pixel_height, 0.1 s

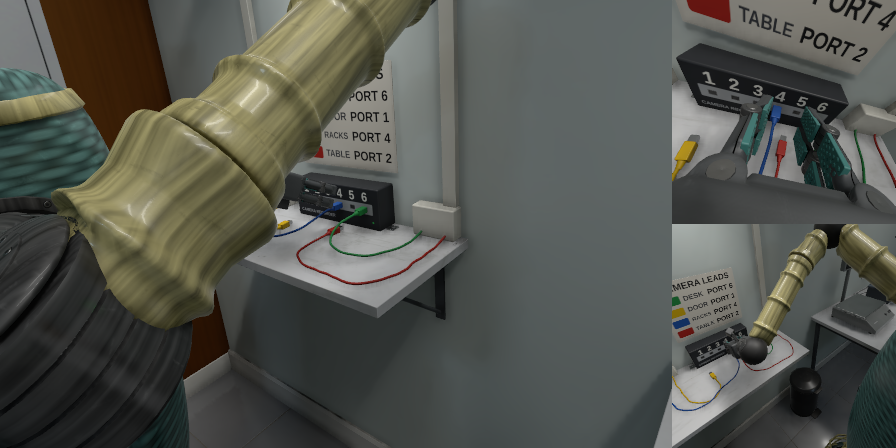R -69 301 969, 63 46 63, 70 0 -71, 40. Camera 400, -4 36 93, 99 11 0

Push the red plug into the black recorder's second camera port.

R316196098497505504500
